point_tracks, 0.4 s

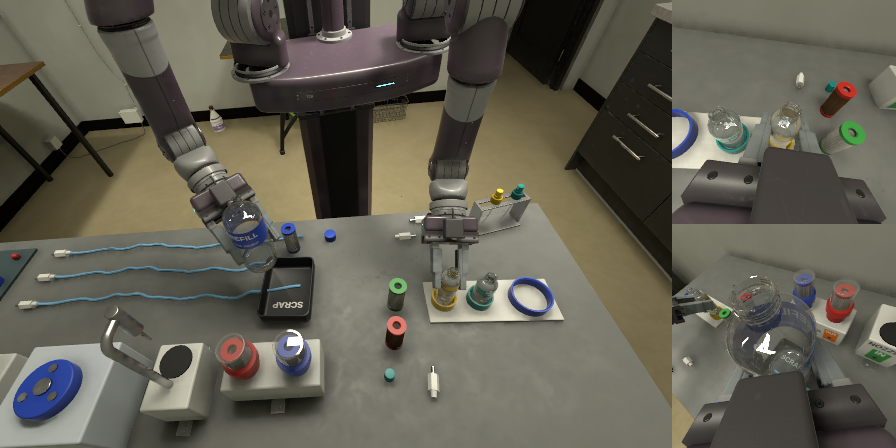R -139 38 539, 59 81 -2, -75 54 -39, 62. L 210 109 577, -4 99 -14, -99 -2 12, 33. Base. Camera 596, -7 -66 -75
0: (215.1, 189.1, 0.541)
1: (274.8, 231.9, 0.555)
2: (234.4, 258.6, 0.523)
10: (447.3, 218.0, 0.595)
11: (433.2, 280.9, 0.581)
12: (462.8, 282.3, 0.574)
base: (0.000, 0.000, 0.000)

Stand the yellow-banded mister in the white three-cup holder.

0: (215.2, 189.0, 0.541)
1: (272.6, 233.2, 0.553)
2: (236.9, 256.9, 0.525)
10: (446.1, 221.6, 0.603)
11: (441.1, 284.2, 0.587)
12: (452.1, 284.7, 0.584)
